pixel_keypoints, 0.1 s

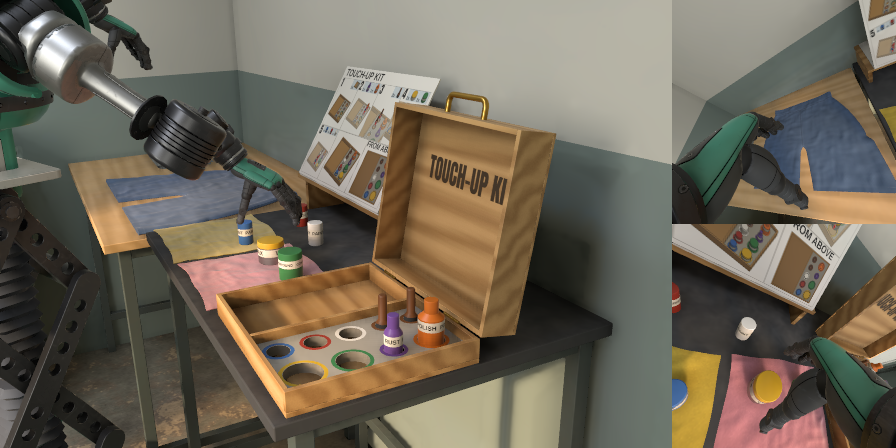R -141 -13 1374, 4 95 32, 100 -3 -2, 96, tips 15 -12 123, 21 104 125, 4 106 125, -13 106 122, -28 104 102. L -533 -403 1683, 4 95 31, -67 25 -70, 96, tips 15 12 123, 21 -106 124, 4 -106 125, -13 -107 122, -28 -104 102. Base. Camera 509, -3 -95 -31

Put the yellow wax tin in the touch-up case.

R428410501409494501455492501t500512501i500489500m500487500r500488500l500492504 L286192500 B500500500
